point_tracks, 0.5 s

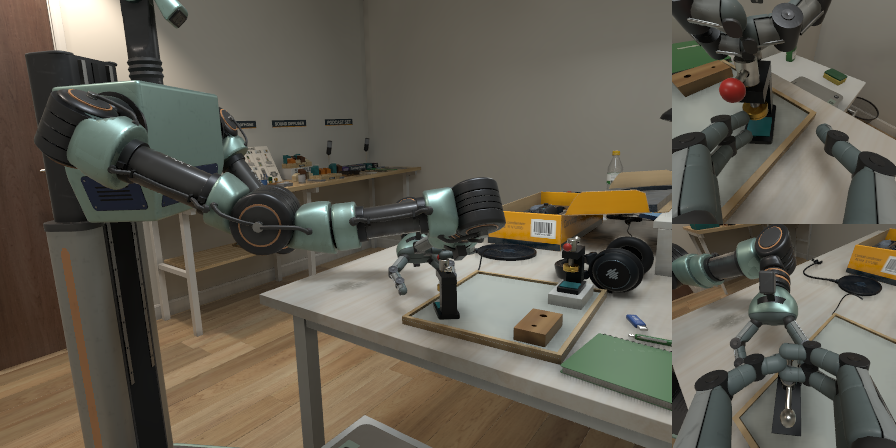R 202 53 887, -2 33 94, 100 -8 5, 0, tips 0 -6 129, 12 4 130, -12 2 127. L 179 128 912, 0 63 -78, -100 5 4, 72, tips 0 45 146, 12 -45 146, -12 -43 146. Base. Camera 1108, -6 -98 -19
0: (455.1, 230.9, 0.773)
1: (433.3, 250.6, 0.886)
2: (443.4, 249.8, 0.887)
3: (0.000, -0.006, 0.129)
4: (0.012, 0.004, 0.130)
5: (-0.012, 0.002, 0.127)
10: (415.5, 246.5, 1.006)
11: (401.0, 287.4, 0.914)
12: (447.0, 285.2, 0.911)
13: (0.000, 0.045, 0.146)
14: (0.012, -0.045, 0.146)
15: (-0.012, -0.043, 0.146)
base: (0.000, 0.000, 0.000)

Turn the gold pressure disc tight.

0: (454.7, 238.0, 0.774)
1: (432.4, 256.6, 0.887)
2: (442.7, 255.9, 0.888)
3: (0.000, -0.005, 0.129)
4: (0.012, 0.003, 0.130)
5: (-0.012, 0.002, 0.130)
10: (426.5, 247.9, 0.994)
11: (412.9, 289.4, 0.903)
12: (458.4, 287.5, 0.898)
13: (0.000, 0.044, 0.145)
14: (0.012, -0.041, 0.147)
15: (-0.012, -0.044, 0.146)
